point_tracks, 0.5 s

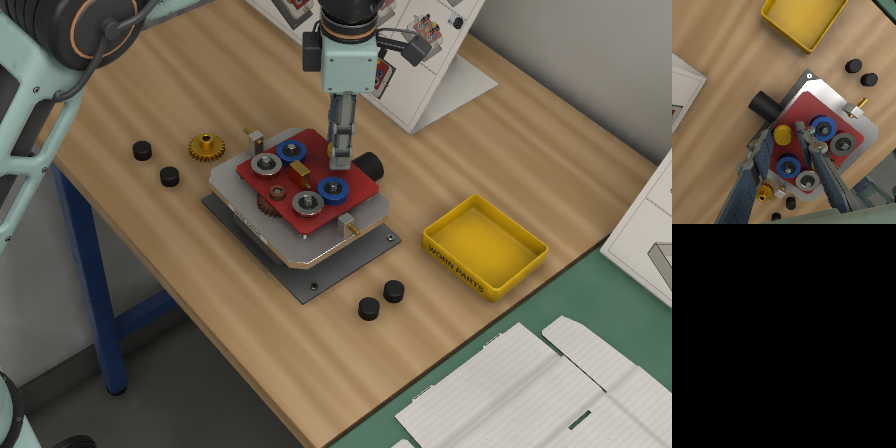R 4 -105 1184, -5 65 76, 6 76 -65, 36. Base. Camera 939, 6 -65 -75
0: (344.1, 68.3, 1.092)
1: (336.9, 125.8, 1.202)
2: (339.8, 156.9, 1.165)
base: (0.000, 0.000, 0.000)

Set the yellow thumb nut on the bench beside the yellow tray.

0: (343.9, 67.9, 1.093)
1: (357.5, 134.7, 1.193)
2: (318.2, 147.2, 1.174)
